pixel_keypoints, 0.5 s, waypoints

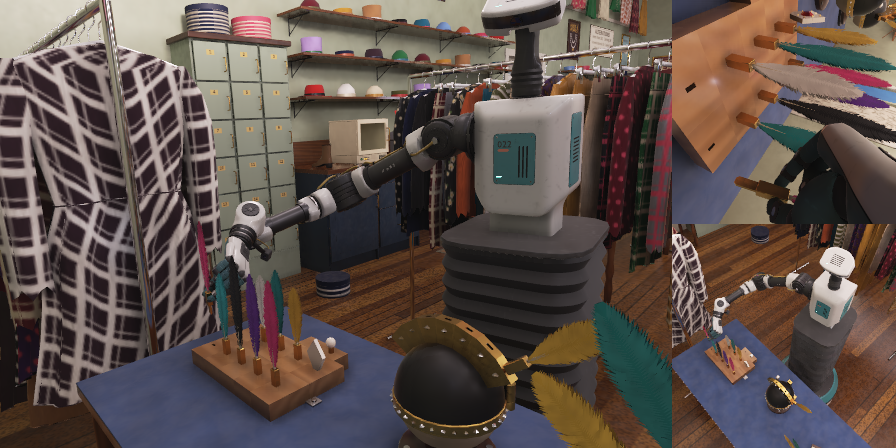R -280 158 1035, -69 66 -29, 60 30 -75, 2, tips 15 33 124, 16 57 125, 7 43 68, -10 40 60, -21 40 55. Base. Camera 506, -5 -98 -21

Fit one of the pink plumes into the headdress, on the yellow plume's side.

R422504456387568467391573473t501506498i501494498m500501496r500500499l500501499 B500500500
